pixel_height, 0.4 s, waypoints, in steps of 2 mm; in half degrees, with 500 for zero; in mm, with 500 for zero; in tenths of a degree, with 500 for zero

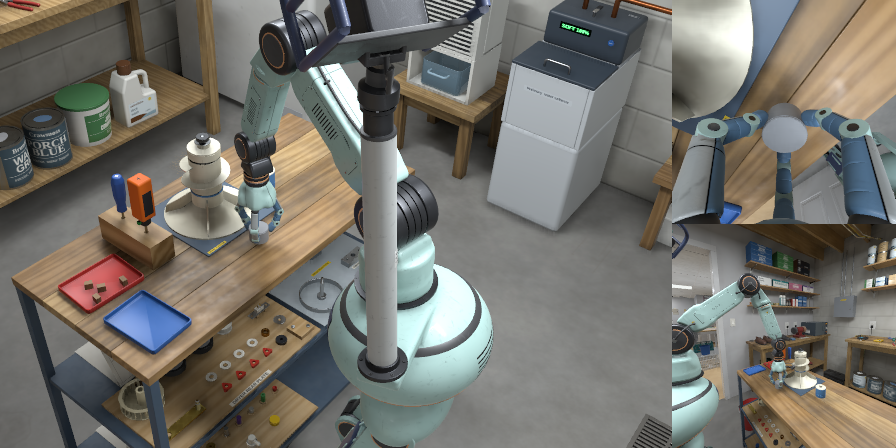R -150 1215 1478, 0 100 0, 84 0 -55, 43, tips 0 -28 146, 26 15 146, -26 15 146. Base. Camera 2045, 2 63 78, 100 -3 0

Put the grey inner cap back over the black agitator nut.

R241175484500500500486t500512495i485491493m516491493 B500500500
